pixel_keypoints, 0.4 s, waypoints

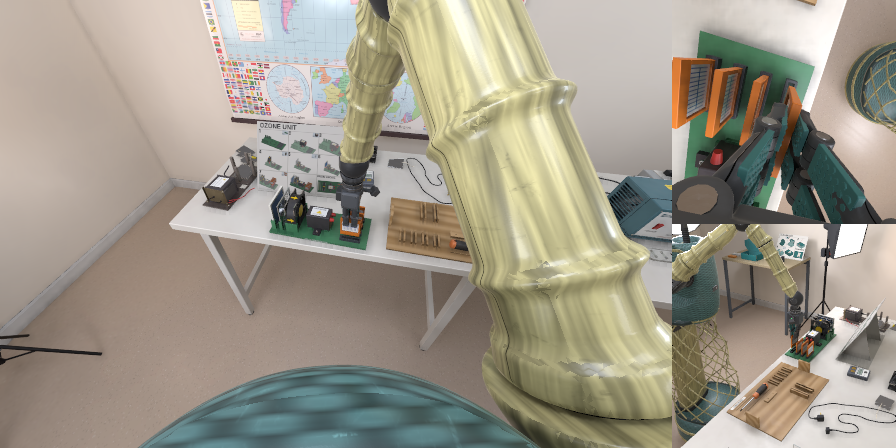R 51 -12 869, 0 70 72, -23 70 -68, 7. Camera 733, 0 -70 -72

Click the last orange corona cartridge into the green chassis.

R515455505514492501513497509
